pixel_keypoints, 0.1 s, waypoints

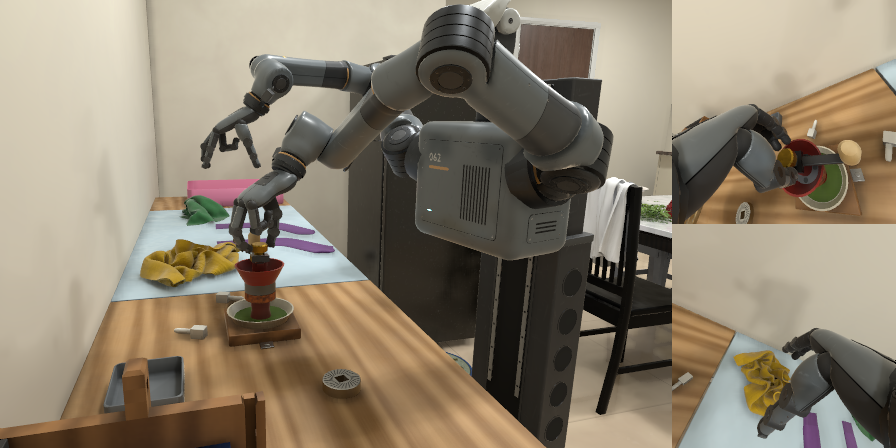R -248 -145 1157, 0 98 22, -100 0 0, 96, tips 17 -13 122, 29 106 123, 6 107 125, -13 40 67. L -146 33 902, -1 98 22, 76 -14 63, 35, tips 14 -20 123, 26 -72 125, 6 -72 124, -13 -41 61. Base. Camera 1204, 1 -98 -22

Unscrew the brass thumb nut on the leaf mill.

R393330500t500500500r500500500 L419429499434526480408525519t503498500i500499500m500499500r500501504 B500500501
